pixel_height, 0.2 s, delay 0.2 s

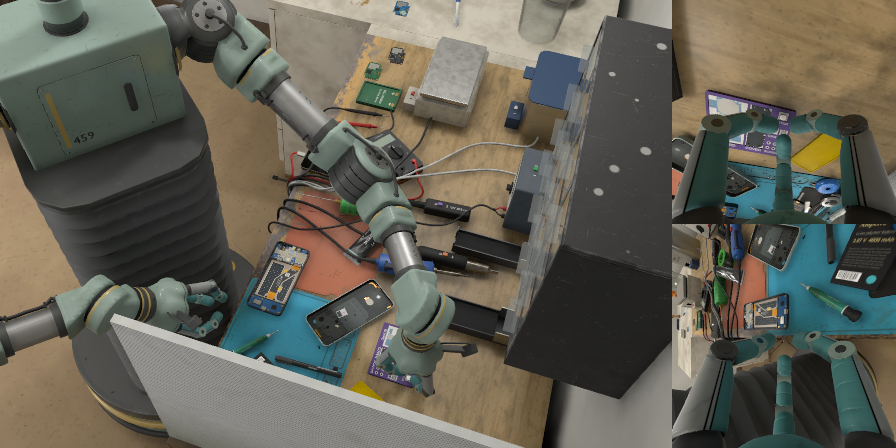R -208 1172 643, 64 67 37, -58 74 -33, 23, tips 0 -20 147, 17 10 146, -17 10 147. L 153 1232 536, 0 100 0, 44 0 -90, 14, tips 0 15 133, 13 -7 133, -13 -8 133. Base. Camera 1259, 1 82 58, 100 -1 0

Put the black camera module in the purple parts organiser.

R213304087500500500499t500501499i500500501m501500501 L410370041500500500501t500500500i500500500m501500500 B500500500
